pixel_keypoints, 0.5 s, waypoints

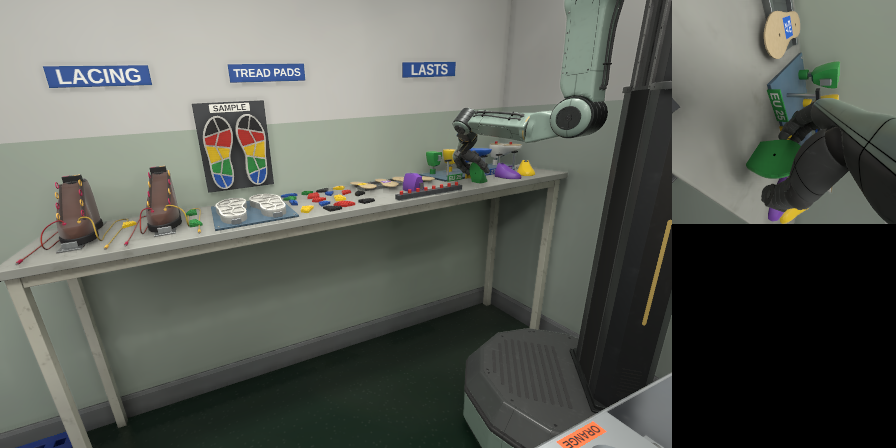R 563 -218 1332, 73 59 34, -31 -15 94, 73, tips 20 10 148, 31 102 150, 8 101 150, -13 49 79. Base. Camera 1111, -7 -95 -31

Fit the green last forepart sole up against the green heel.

R616412500647425505630425504t500499500i500500500m500501500r500500500 B500500500
